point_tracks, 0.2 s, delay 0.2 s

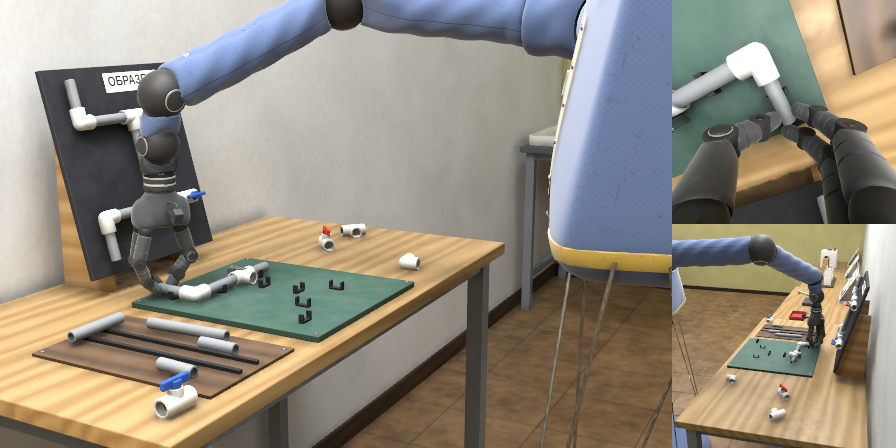R -329 110 1738, -1 97 23, -86 11 -50, 6, tips 0 -15 176, 15 18 178, -15 7 175. Base. Camera 514, -1 -98 -22
0: (160.3, 219.2, 1.711)
1: (169.1, 279.6, 1.745)
2: (156.3, 281.5, 1.732)
3: (0.000, -0.015, 0.176)
4: (0.015, 0.018, 0.178)
5: (-0.015, 0.007, 0.175)
base: (0.000, 0.000, 0.000)

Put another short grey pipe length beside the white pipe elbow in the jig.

0: (161.7, 219.8, 1.709)
1: (169.1, 280.5, 1.741)
2: (159.1, 282.0, 1.731)
3: (0.000, -0.009, 0.174)
4: (0.015, 0.005, 0.173)
5: (-0.015, 0.008, 0.175)
